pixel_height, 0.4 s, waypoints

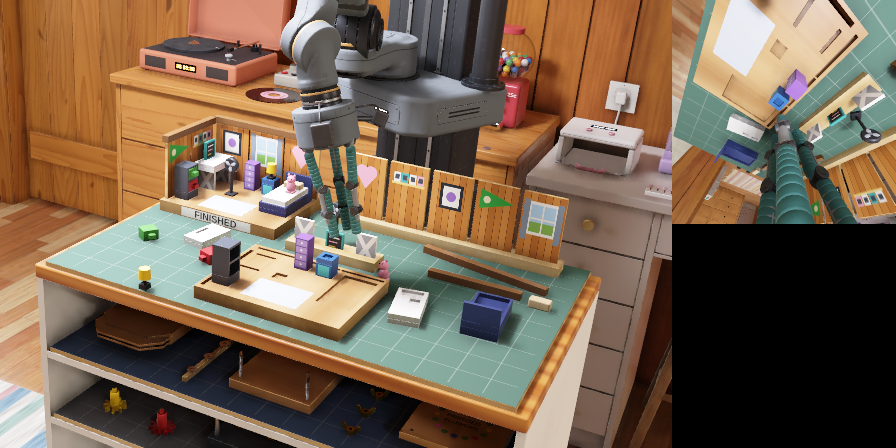R 56 572 1371, 25 96 -13, -78 28 56, 26. Base. Camera 681, 3 38 92, 100 -7 0

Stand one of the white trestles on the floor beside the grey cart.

R363215107522533535501 B500500500
